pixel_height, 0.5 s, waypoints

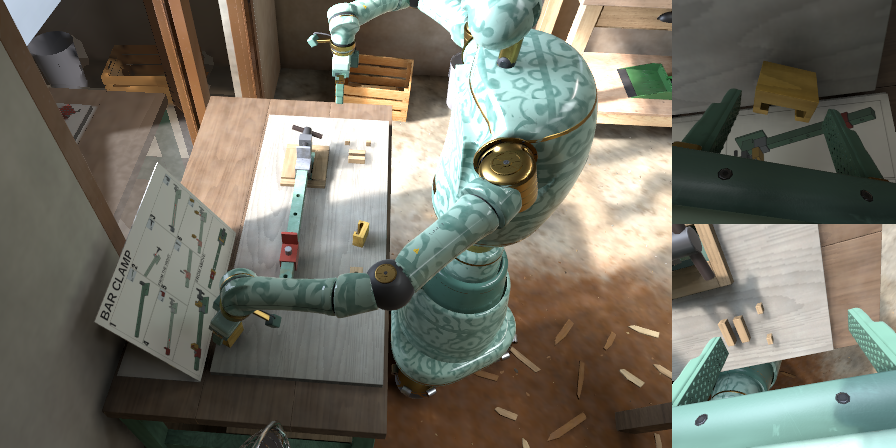R 20 974 1274, -1 100 0, 9 0 100, 110. L -236 1097 570, -27 95 15, -50 0 -87, 74. Base. Camera 1171, 0 79 62, 100 0 0

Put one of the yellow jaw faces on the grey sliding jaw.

R341085197500500500500 L230329051500501500500 B500500500
